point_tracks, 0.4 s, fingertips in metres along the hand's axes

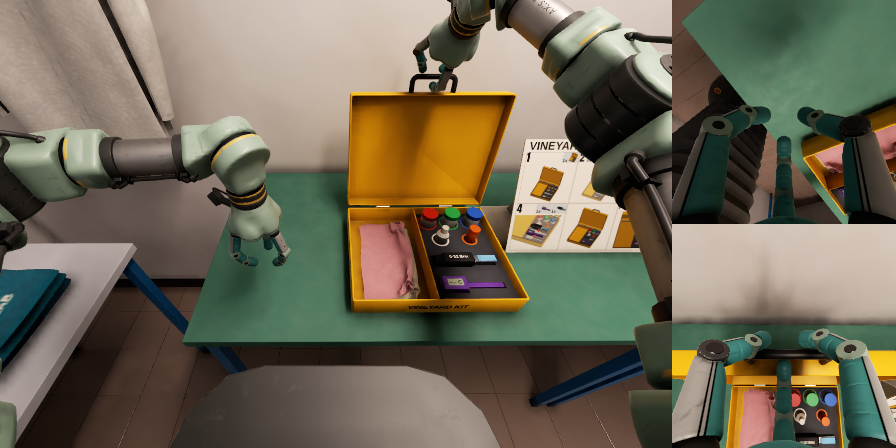R 225 -347 640, -1 3 100, 87 49 -1, 34, tips 0 -25 146, 22 13 146, -22 12 147. L -141 62 561, 0 69 72, -1 -72 69, 35, tips 0 26 146, 22 -13 147, -22 -13 147. Base. Head 0 46. Camera 618, 0 -69 -72
0: (455.5, 35.3, 0.520)
1: (422.3, 66.4, 0.640)
2: (442.9, 77.9, 0.640)
3 thumb: (0.000, -0.025, 0.146)
4 index: (0.022, 0.013, 0.146)
5 middle: (-0.022, 0.012, 0.147)
10: (252.1, 210.7, 0.475)
11: (267.0, 243.2, 0.580)
12: (262.6, 264.9, 0.542)
13 thumb: (0.000, 0.026, 0.146)
14 index: (0.022, -0.013, 0.147)
15 middle: (-0.022, -0.013, 0.147)
base: (0.000, 0.000, 0.000)
head: (-0.001, 0.803)

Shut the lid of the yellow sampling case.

0: (453.2, 39.1, 0.530)
1: (421.0, 68.9, 0.650)
2: (441.3, 80.2, 0.650)
3 thumb: (0.000, -0.025, 0.147)
5 middle: (-0.022, 0.013, 0.147)
10: (252.0, 210.7, 0.474)
11: (267.0, 243.2, 0.580)
12: (262.5, 265.0, 0.542)
13 thumb: (0.000, 0.025, 0.146)
14 index: (0.023, -0.013, 0.147)
15 middle: (-0.023, -0.013, 0.146)
head: (0.000, 0.802)
